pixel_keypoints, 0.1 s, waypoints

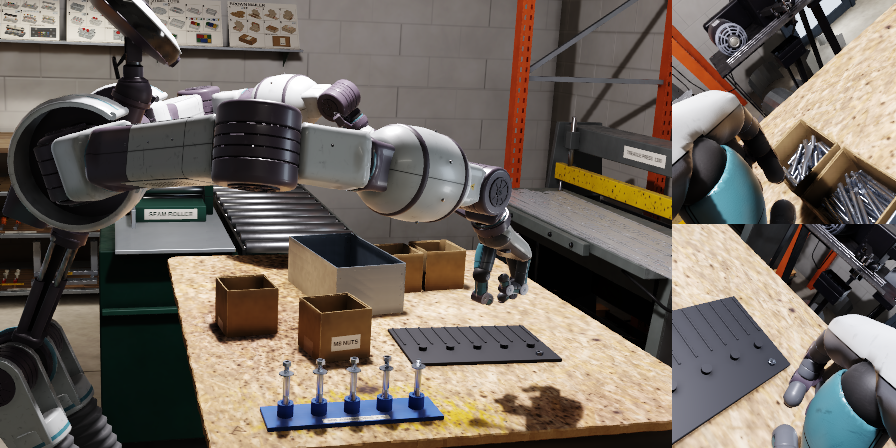R 288 145 1603, -11 97 22, 79 -5 62, 9, tips 24 37 133, 26 79 135, 8 54 93. L 114 -73 2184, -4 98 22, -100 -4 -1, 8, tips 24 -38 133, 26 -79 136, 9 -54 93. Base. Camera 615, 4 -98 -21

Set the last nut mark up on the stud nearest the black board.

R696521537681615536694612536t500500500i500500500m500500500 L548381501541454500549454500t500500500i500500500m500500500 B500500501
